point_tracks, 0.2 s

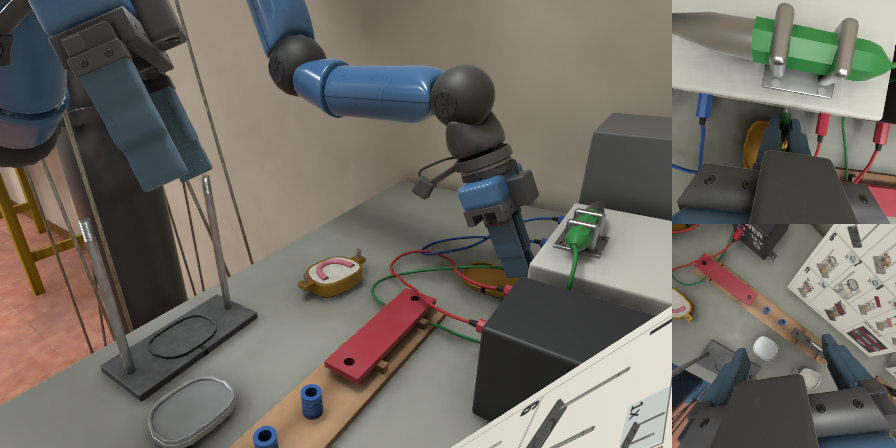R -117 -44 327, 41 89 19, 13 15 -98, 94. L 235 51 570, 37 92 14, -63 35 -69, 13. Base. Camera 354, -4 -91 -42
0: (93.2, 2.8, 0.304)
1: (191.1, 162.2, 0.383)
2: (155.3, 164.6, 0.271)
10: (488.2, 175.6, 0.553)
11: (513.4, 268.3, 0.558)
12: (522.2, 257.5, 0.581)
base: (0.000, 0.000, 0.000)

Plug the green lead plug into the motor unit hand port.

0: (96.5, 4.5, 0.303)
1: (193.8, 164.0, 0.382)
2: (159.0, 167.7, 0.270)
10: (500.4, 178.1, 0.546)
11: (530.3, 269.5, 0.553)
12: (535.3, 262.9, 0.567)
